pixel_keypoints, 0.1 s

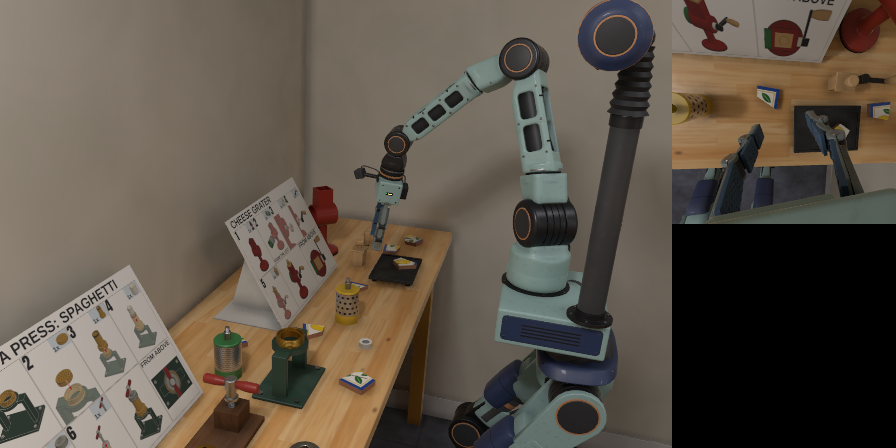R 110 33 1725, -17 86 47, 2 -48 88, 70. Base. Camera 782, 3 -94 -34

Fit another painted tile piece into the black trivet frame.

R542460474534533475525506473
